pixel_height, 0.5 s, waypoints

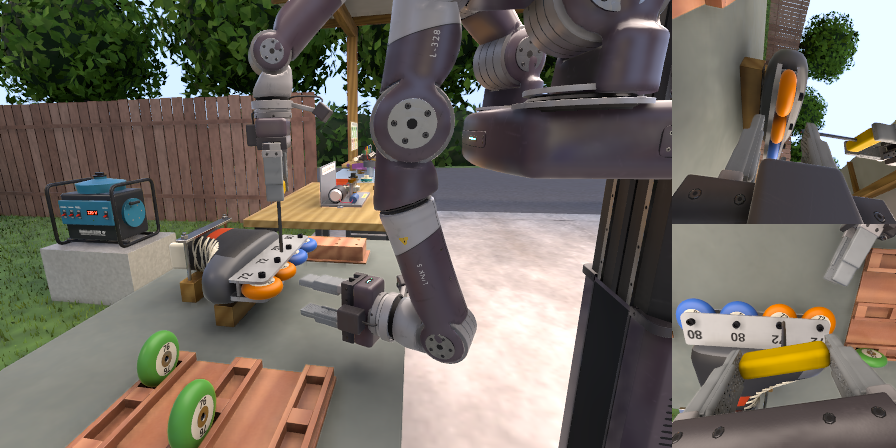R -107 102 654, 0 100 1, 5 1 -100, 84. L -48 263 552, -85 0 52, 0 -100 0, 42. Base. Camera 353, -1 25 97, 100 2 0

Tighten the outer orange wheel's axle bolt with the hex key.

R256196246499498500490 L309295090500500500500
